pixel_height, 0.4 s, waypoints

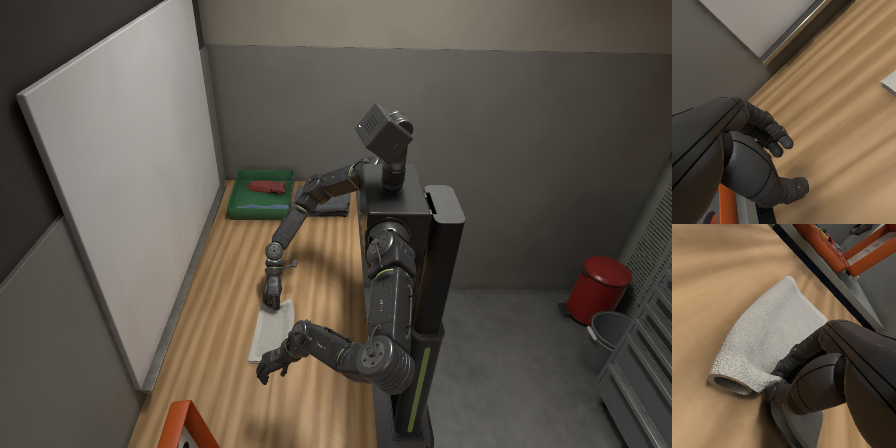R -192 1238 1170, 0 99 -16, 2 -16 -99, 2, tips 15 33 105, 18 48 106, 6 46 105, -11 39 102, -24 41 91. L -148 1091 774, 1 100 0, 100 -1 2, 30, tips 13 -18 104, 17 -61 105, 3 -61 105, -11 -61 102, -23 -62 92. Base. Camera 1254, 1 59 81, 100 -2 0

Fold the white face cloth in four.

R276303022498500500498t505539475i499475487m498487494r500500500l500500500 L274372163500500500501t500501500i500500500m500500500r500500500l500500500
